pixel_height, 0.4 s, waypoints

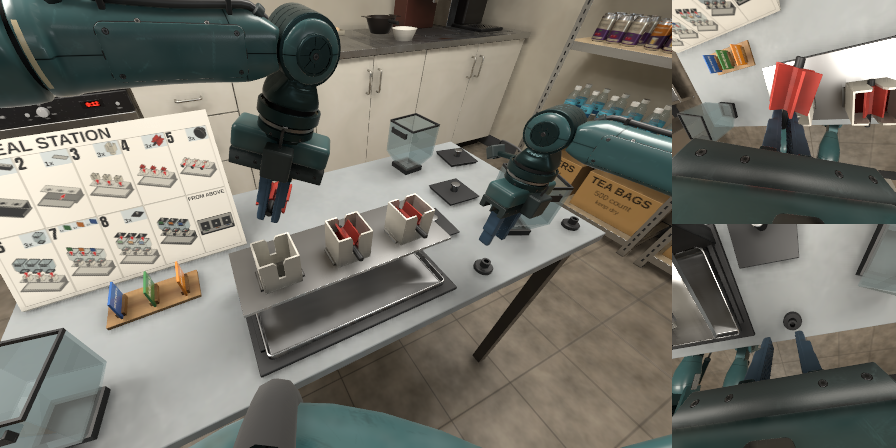R 304 381 391, -5 100 -3, 90 6 43, 32. L -94 255 311, -29 95 -6, 96 29 -2, 9. Base. Camera 483, 0 67 74, 100 0 0

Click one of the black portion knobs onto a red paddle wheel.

R493244071504500494500 L283251205504451516492
